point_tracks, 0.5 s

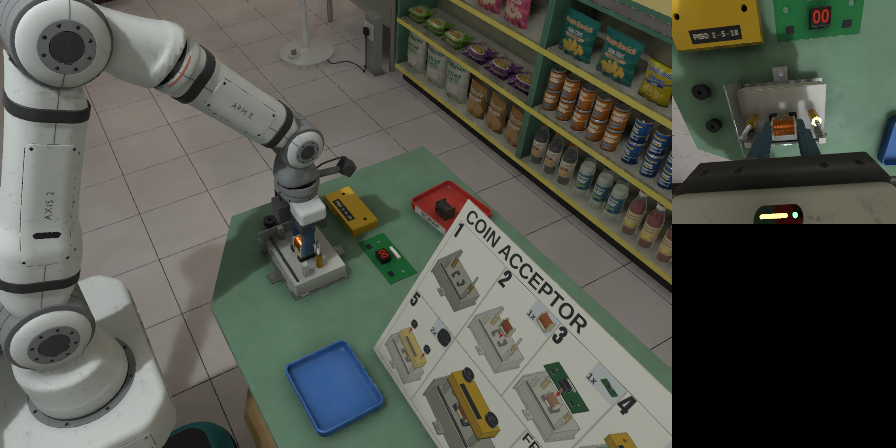R -60 32 1043, 1 72 70, 47 61 -64, 33. Base. Camera 807, -4 -72 -69
0: (297.9, 190.2, 0.960)
1: (295.3, 231.6, 1.060)
2: (308.0, 250.1, 1.026)
base: (0.000, 0.000, 0.000)

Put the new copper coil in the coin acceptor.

0: (295.0, 192.4, 0.964)
1: (293.0, 231.2, 1.069)
2: (309.2, 254.6, 1.025)
